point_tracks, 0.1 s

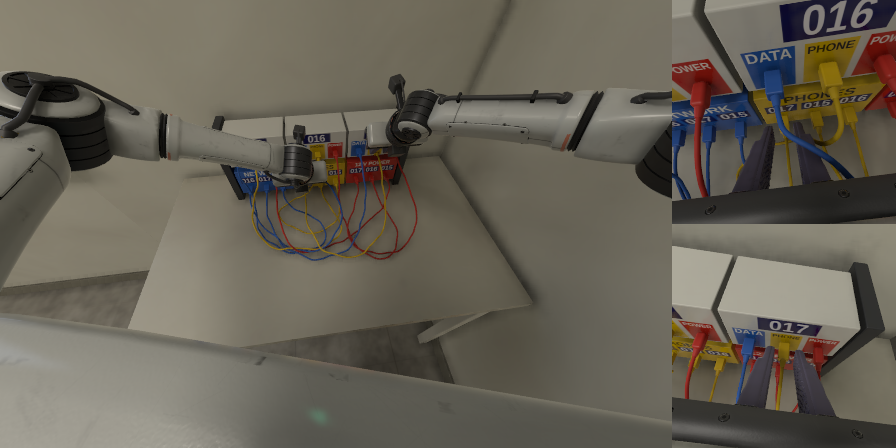R 122 -215 640, -8 -11 99, 99 -10 7, 27. L -100 -128 693, -8 -4 100, 99 -12 8, 27. Base. Camera 579, 0 -59 -81
0: (391.7, 136.3, 0.521)
1: (369.8, 148.4, 0.638)
2: (385.9, 147.1, 0.642)
10: (299.8, 175.0, 0.574)
11: (310.2, 181.0, 0.695)
12: (295.1, 182.5, 0.692)
base: (0.000, 0.000, 0.000)

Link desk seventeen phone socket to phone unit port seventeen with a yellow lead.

0: (394.4, 134.9, 0.506)
1: (371.7, 147.6, 0.624)
2: (388.2, 146.4, 0.627)
10: (299.1, 165.3, 0.534)
11: (309.5, 174.3, 0.655)
12: (293.4, 176.2, 0.651)
